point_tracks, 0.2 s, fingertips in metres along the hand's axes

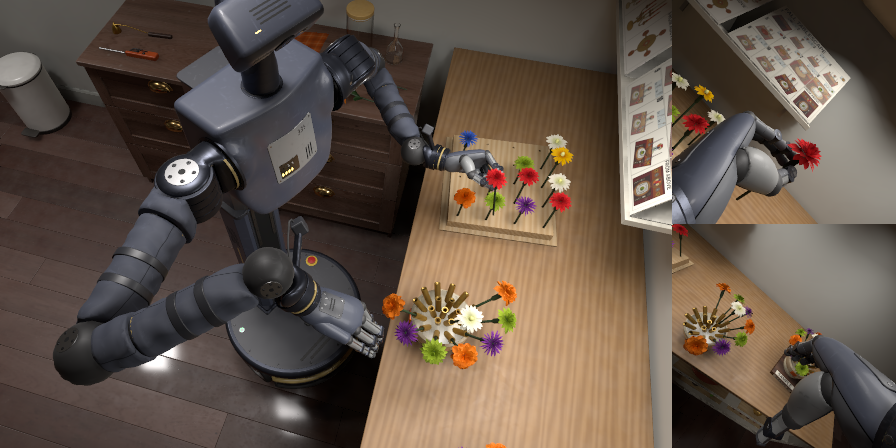R 11 179 876, 1 54 84, 98 16 -11, 96, tips 15 -12 123, 21 106 124, 4 106 125, -13 107 122, -28 104 102. L 383 -99 1210, 45 75 -49, -88 46 -12, 4, tips 14 -33 124, 23 -52 125, 7 -52 125, -10 -43 56, -22 -42 51. Base. Camera 2076, -1 -54 -84
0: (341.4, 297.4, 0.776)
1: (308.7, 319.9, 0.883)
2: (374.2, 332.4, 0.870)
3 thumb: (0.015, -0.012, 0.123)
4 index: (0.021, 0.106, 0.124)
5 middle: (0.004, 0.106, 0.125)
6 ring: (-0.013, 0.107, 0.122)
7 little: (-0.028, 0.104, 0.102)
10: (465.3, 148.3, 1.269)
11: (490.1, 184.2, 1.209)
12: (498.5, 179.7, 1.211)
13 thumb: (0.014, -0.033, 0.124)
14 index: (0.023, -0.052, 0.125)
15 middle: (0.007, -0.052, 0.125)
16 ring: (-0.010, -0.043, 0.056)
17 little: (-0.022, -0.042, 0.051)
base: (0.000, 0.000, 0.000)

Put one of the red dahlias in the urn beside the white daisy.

0: (341.4, 297.5, 0.775)
1: (308.7, 320.0, 0.883)
2: (374.2, 332.4, 0.870)
10: (461.0, 167.3, 1.243)
11: (483.5, 206.7, 1.187)
12: (491.0, 203.2, 1.188)
13 thumb: (0.016, -0.043, 0.121)
14 index: (0.022, -0.047, 0.123)
15 middle: (0.006, -0.048, 0.123)
16 ring: (-0.011, -0.043, 0.056)
17 little: (-0.021, -0.041, 0.052)
